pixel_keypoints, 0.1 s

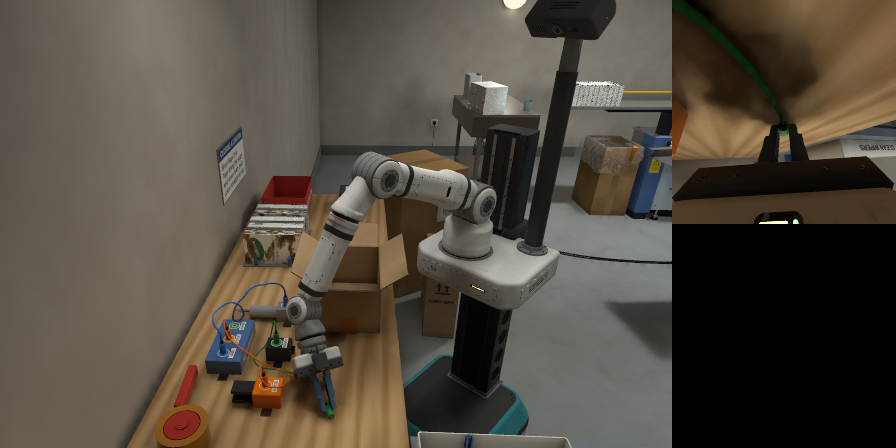R -19 414 1042, 27 91 -31, 93 -16 33, 13. Base. Camera 841, -1 -90 -43

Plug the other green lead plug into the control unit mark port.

R478672484487753488495749485 B500500500
